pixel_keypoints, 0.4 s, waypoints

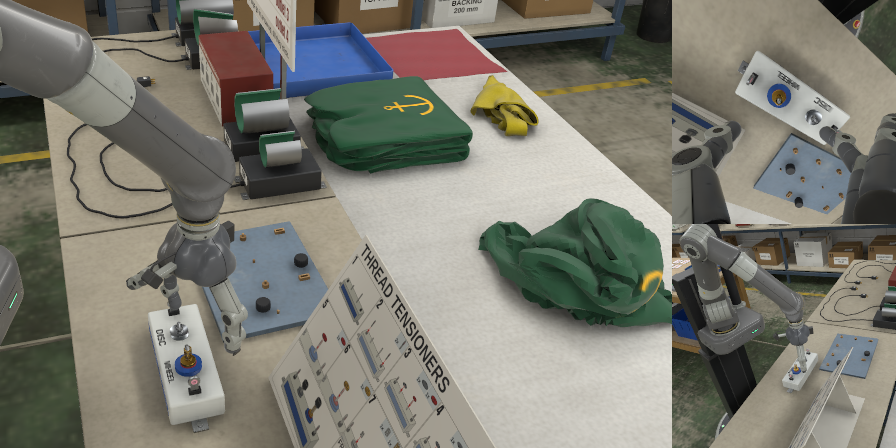R -209 144 1277, -8 79 61, -76 -45 48, 108, tips 0 -71 176, 30 123 158, 0 60 178, -30 125 157. Base. Camera 1872, 5 -81 -59

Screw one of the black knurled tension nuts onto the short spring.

R380535530401647532364598524t500514499i500501499m500481500r500500500 B500500500
